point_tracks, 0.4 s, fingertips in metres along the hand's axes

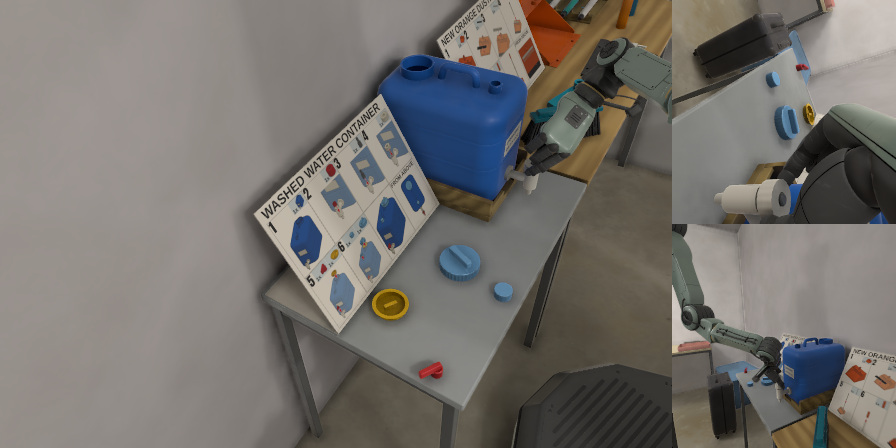R 444 -136 1220, -36 45 82, -50 65 -57, 20, tips 20 28 149, 20 81 150, 8 54 76, -13 51 68. Camera 935, -10 -69 -71
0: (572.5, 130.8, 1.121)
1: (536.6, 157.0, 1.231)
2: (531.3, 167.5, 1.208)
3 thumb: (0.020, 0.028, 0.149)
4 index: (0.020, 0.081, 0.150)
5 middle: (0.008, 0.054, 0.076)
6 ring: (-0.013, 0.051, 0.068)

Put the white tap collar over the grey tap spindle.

0: (571.1, 136.0, 1.131)
1: (534.7, 163.4, 1.237)
2: (531.4, 170.0, 1.222)
3 thumb: (0.021, 0.036, 0.147)
4 index: (0.021, 0.073, 0.149)
6 ring: (-0.013, 0.051, 0.067)
